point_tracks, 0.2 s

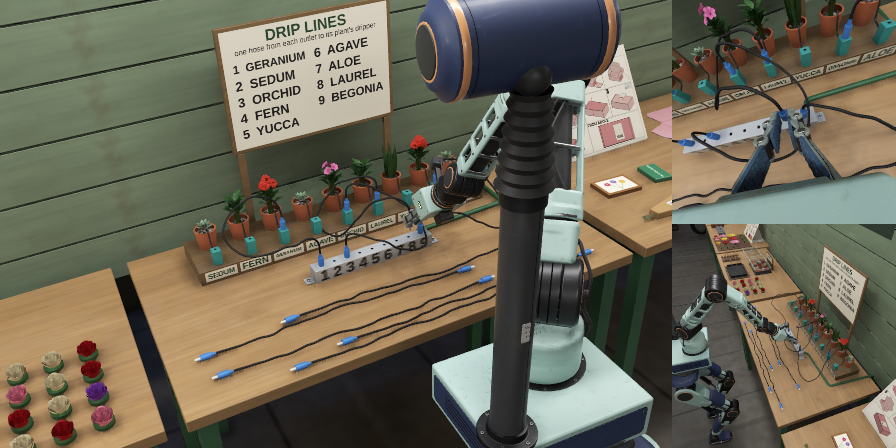R 187 -12 1694, -27 28 92, 91 -26 34, 12. Base. Camera 984, -8 -85 -52
0: (431.9, 203.1, 1.583)
1: (406.5, 219.9, 1.688)
2: (418.1, 216.5, 1.699)
base: (0.000, 0.000, 0.000)

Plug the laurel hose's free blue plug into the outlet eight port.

0: (429.3, 205.8, 1.597)
1: (406.6, 221.7, 1.704)
2: (413.7, 219.7, 1.711)
